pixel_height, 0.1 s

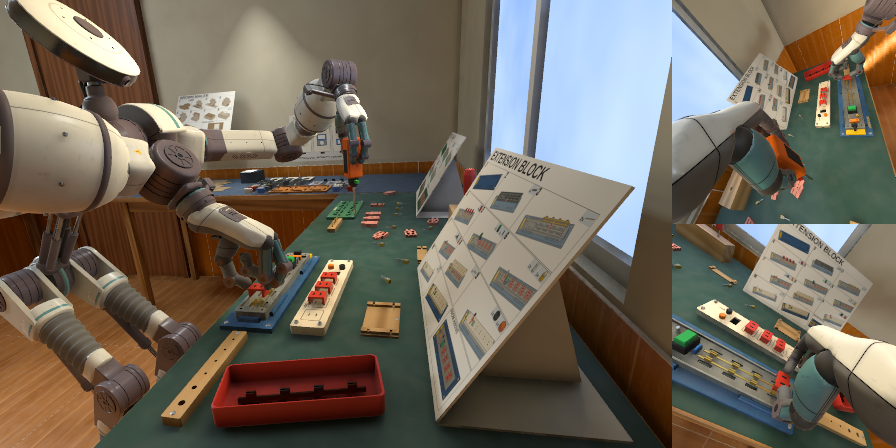R -158 277 558, 4 100 -2, 97 -4 -25, 12, tips 24 35 133, 26 79 136, 9 55 79. L 37 88 955, -1 100 0, -36 -1 93, 36, tips 21 -29 153, 30 -85 154, 5 -85 154. Base. Camera 329, -2 28 96, 100 6 0

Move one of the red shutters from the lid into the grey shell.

R256292045500500501488t500506497i501492497m500500500 L350155242500500500485t502469491i499519495m500512496 B500500500
